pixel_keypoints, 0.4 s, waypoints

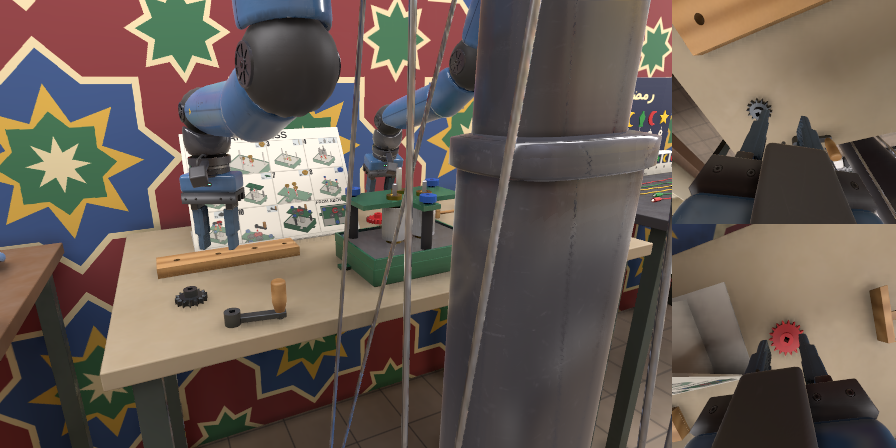R 119 -80 1162, -7 82 57, 96 -11 28, 42. L -208 31 733, 3 96 28, 99 0 -10, 42. Base. Camera 337, -2 -96 -29

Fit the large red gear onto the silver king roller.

R548405504531464502550460506 L347465476374560497337569457 B500500500
